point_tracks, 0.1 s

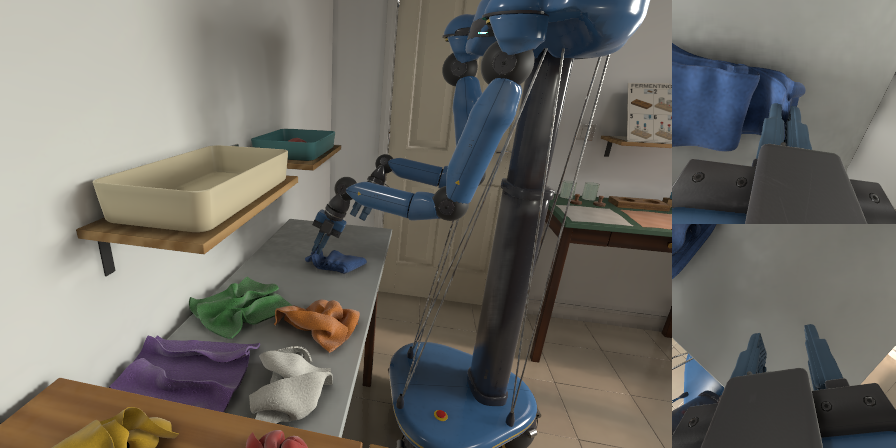R 86 -35 1491, -46 89 -3, -60 -29 74, 44. L -61 81 1272, -42 86 30, -89 -45 5, 7. Base. Camera 577, 2 -94 -35
0: (371.8, 186.4, 1.494)
1: (362.9, 216.2, 1.467)
2: (352.2, 211.7, 1.515)
10: (331.7, 216.3, 1.236)
11: (312.8, 245.9, 1.272)
12: (320.1, 249.6, 1.271)
base: (0.000, 0.000, 0.000)

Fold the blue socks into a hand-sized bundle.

0: (371.9, 186.4, 1.494)
1: (362.9, 216.2, 1.467)
2: (352.2, 211.7, 1.515)
10: (338.8, 217.1, 1.229)
11: (316.8, 244.7, 1.267)
12: (323.7, 249.0, 1.267)
